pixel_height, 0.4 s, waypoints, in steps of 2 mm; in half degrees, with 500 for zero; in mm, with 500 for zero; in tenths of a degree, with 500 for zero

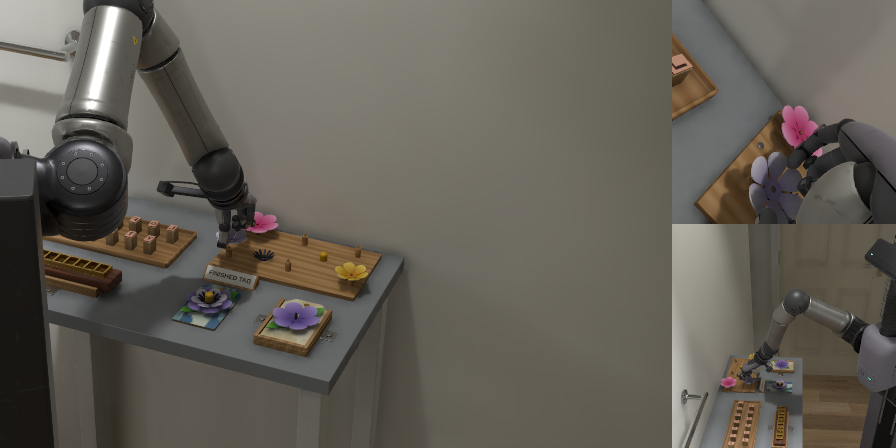R -121 907 1588, 0 100 0, 30 0 95, 24, tips 13 14 90, 13 65 91, 6 37 58, -8 34 52. Base. Camera 1753, 3 48 88, 100 -5 0

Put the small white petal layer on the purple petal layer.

R278286422499464500496t499503500i500497499m500500500r500500500 B500500500
